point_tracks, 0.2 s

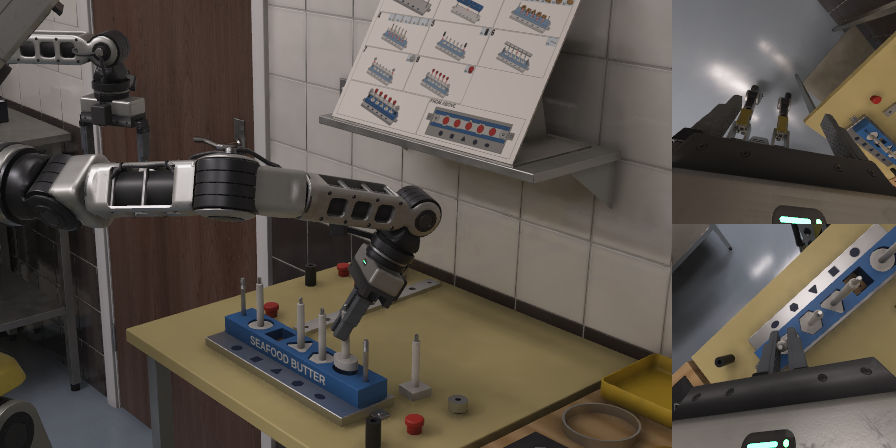R 8 157 1543, -51 84 19, -17 -32 93, 11. L -407 -116 1921, 0 95 32, 91 14 -40, 110. Base. Camera 757, 0 -95 -32
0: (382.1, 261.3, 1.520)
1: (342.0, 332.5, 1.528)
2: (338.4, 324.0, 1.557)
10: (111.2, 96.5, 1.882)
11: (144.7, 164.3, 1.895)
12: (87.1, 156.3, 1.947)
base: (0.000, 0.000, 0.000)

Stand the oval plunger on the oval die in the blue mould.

0: (381.2, 264.5, 1.522)
1: (340.7, 334.3, 1.535)
2: (338.2, 328.8, 1.554)
